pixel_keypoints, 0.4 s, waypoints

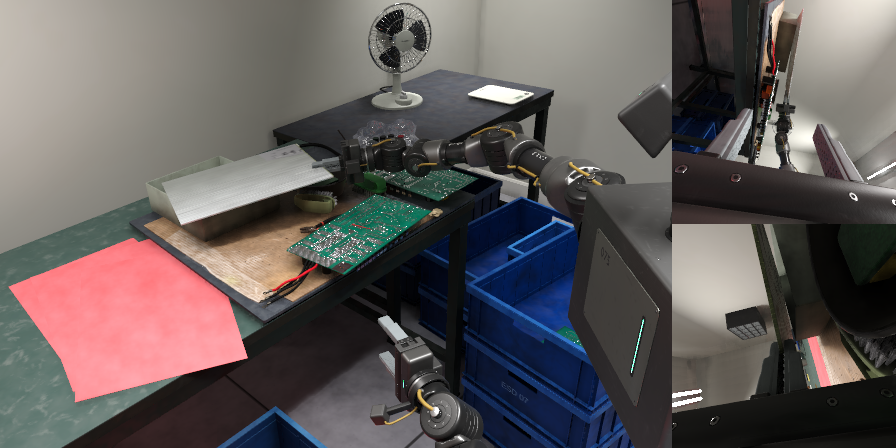R -51 -151 1626, -99 16 1, 15 86 48, 3. L 89 207 1077, -40 -43 81, -6 -87 -49, 70. Camera 772, -6 -87 -48

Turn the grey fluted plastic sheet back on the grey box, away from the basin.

R524400497479406499480414496 L584737500
